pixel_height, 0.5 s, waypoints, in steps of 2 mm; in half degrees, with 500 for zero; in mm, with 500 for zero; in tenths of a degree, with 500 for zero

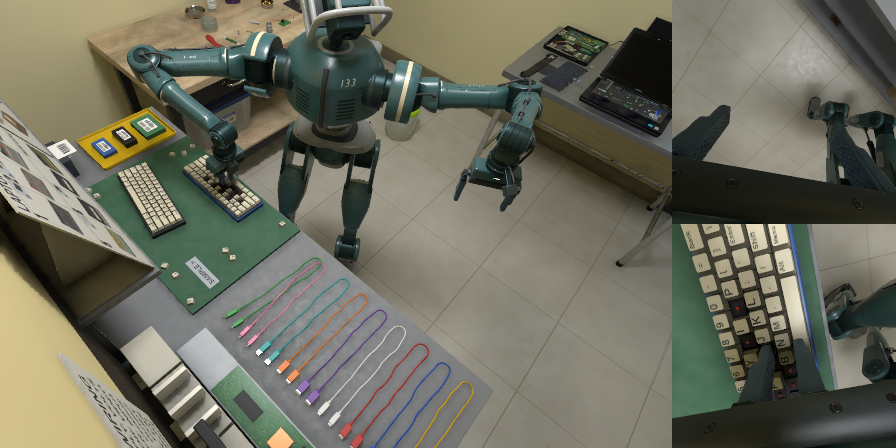R -285 970 898, -13 98 12, 68 0 73, 22. L 432 756 668, 0 100 0, -97 0 24, 110. Base. Camera 1825, 6 80 60, 100 -8 0

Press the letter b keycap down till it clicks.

R225176430500500501478 B500500500
